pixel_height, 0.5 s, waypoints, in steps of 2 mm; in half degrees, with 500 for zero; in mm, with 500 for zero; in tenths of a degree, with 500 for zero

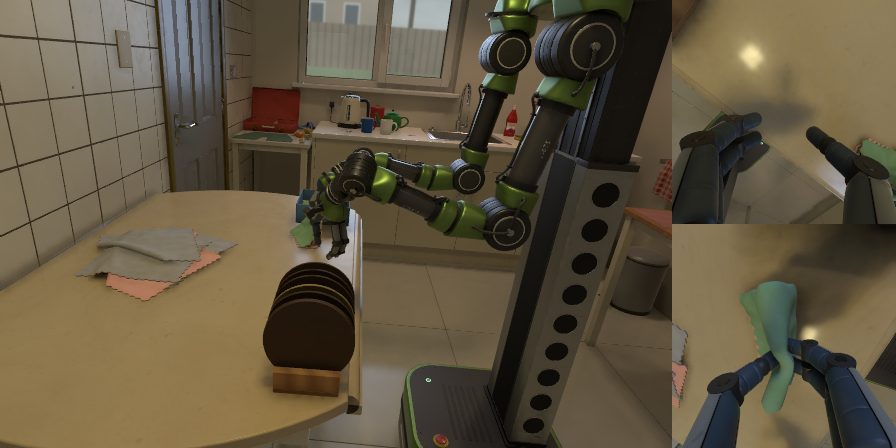R -22 480 1291, -26 96 -7, 94 27 23, 1, tips 0 -10 146, 12 8 147, -12 8 146. L 2 436 958, -8 99 11, -61 -14 78, 48, tips 0 33 145, 12 -32 147, -12 -32 147. Base. Camera 1342, 2 36 93, 100 -6 0

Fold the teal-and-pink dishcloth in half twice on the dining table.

R329222418497501511499t500527484i500478489m500479489 L325246453500500500501t500500500i500500500m500500500 B500500500
